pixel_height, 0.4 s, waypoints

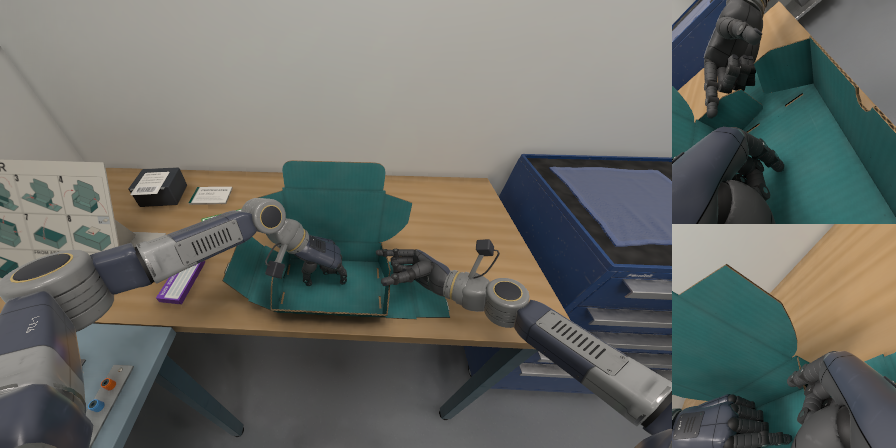R 105 497 377, -100 8 2, 4 33 94, 70, tips 15 -12 123, 15 102 125, 6 43 74, -10 40 66, -21 39 60. L -27 569 385, 0 100 0, -100 0 -5, 43, tips 15 -8 125, 14 -90 126, 6 -44 73, -10 -40 65, -22 -40 58. Base. Camera 587, 0 70 71, 100 0 0

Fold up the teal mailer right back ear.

R383264087499500500504t500500500i497508497m500500499r500501499l500500500 L322285000499500502510t500508500i500496500m500500499r500500499l500500500 B500500500
